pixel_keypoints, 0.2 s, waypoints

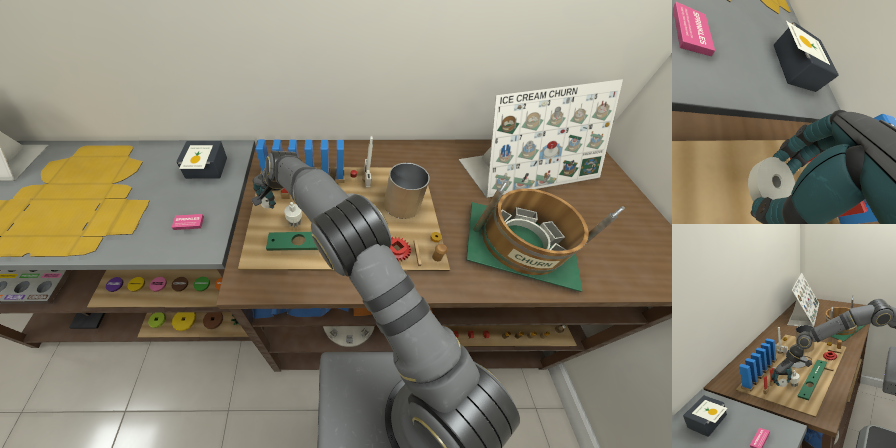R -193 -66 836, 0 62 79, -65 -60 47, 33, tips 13 18 104, 18 63 105, 3 63 105. Base. Head 0 52. Camera 1542, 0 -61 -79

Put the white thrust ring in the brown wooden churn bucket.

R421387432435448443428437436t502517496i499488498m500494499 E499500
